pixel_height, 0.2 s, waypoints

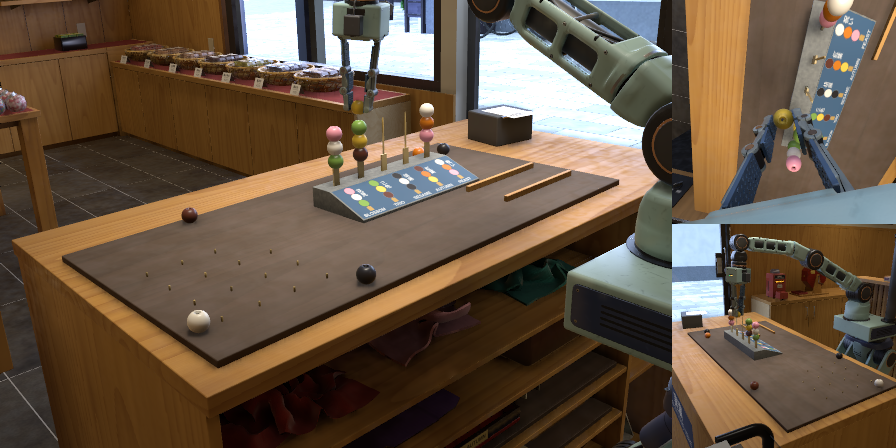R 31 272 1408, -7 100 4, 92 8 -37, 28. Base. Camera 468, -2 35 94, 100 5 0

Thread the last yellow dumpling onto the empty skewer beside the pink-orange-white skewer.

R359084231483505509491 B500500500
